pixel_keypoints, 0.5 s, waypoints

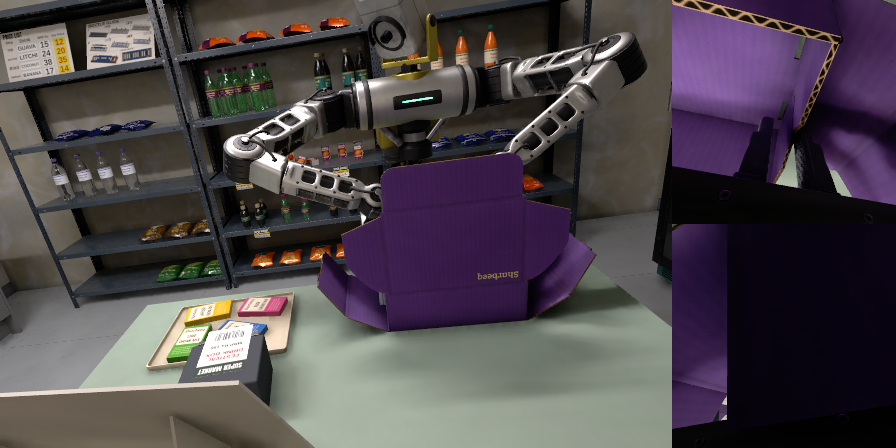R 97 146 774, 8 94 -34, 99 -12 -10, 3. L 332 102 745, 10 99 -8, 99 -11 -12, 22. Base. Camera 457, -15 -92 -35

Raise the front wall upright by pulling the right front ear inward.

R542528506544616505553615505 L670461484690556485667559486 B500500500
